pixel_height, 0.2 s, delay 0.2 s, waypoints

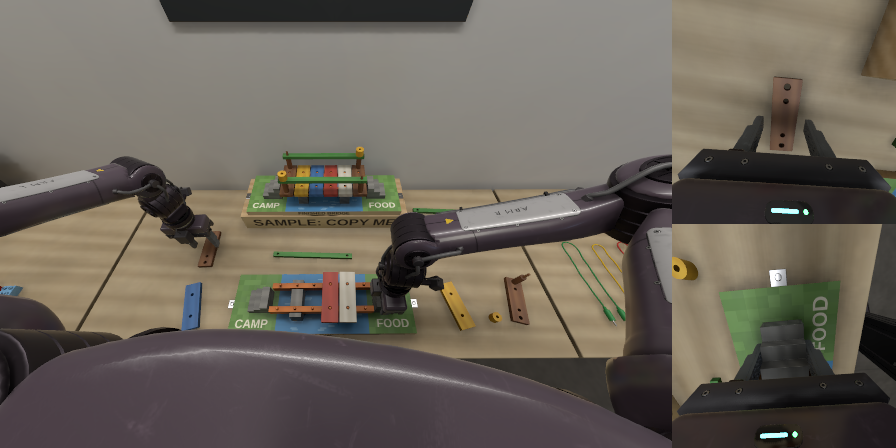R 127 608 166, 0 100 0, 1 0 -100, 56. L -408 615 338, 0 100 0, 100 -1 6, 58. Base. Head 8 56. Camera 655, 0 83 56, 100 0 0

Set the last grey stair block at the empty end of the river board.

R382299039500500500490 L204242040 B500500500
